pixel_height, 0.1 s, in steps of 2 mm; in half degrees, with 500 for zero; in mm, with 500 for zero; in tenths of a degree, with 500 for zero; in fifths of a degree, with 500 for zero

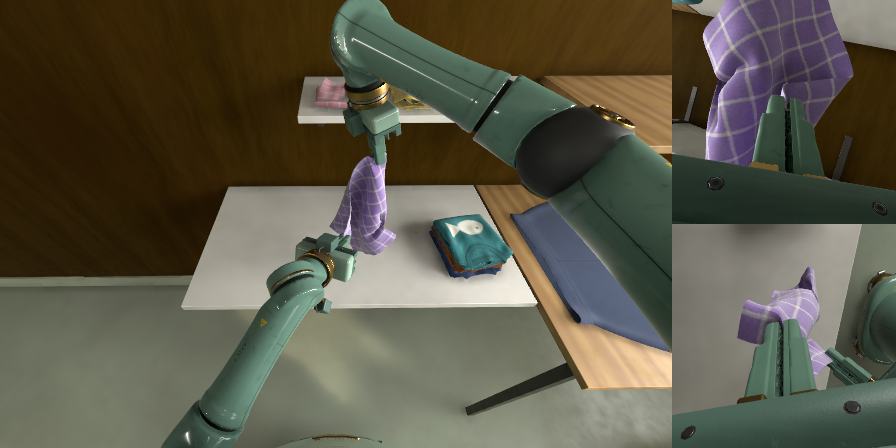R 84 300 450, 25 96 10, 36 1 -93, 2. L 18 469 375, 39 43 81, -92 8 39, 2. Base. Head 0 48. Camera 1444, 0 74 67, 100 0 0

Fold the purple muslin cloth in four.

R380158570499504501498 L338236490501508512502 B500500500
